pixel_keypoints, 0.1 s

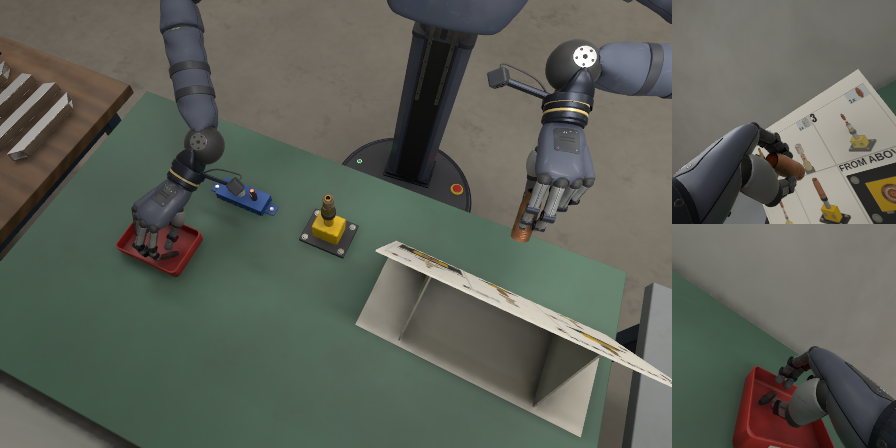R -342 48 870, -28 74 61, -52 42 -74, 19, tips 15 29 124, 24 63 125, 6 64 125, -10 40 65, -22 40 58. L 288 -12 665, -10 81 57, 17 -55 81, 20, tips 14 -28 123, 24 -63 125, 6 -62 125, -10 -43 56, -22 -42 51. Camera 830, 0 -45 -89

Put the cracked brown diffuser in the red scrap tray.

R327461488333523493314540486t500496500i500506500m500504500r500500501l500500500 L721377499689480490691493509t502482495i499509497m500508497r499500500l501501501
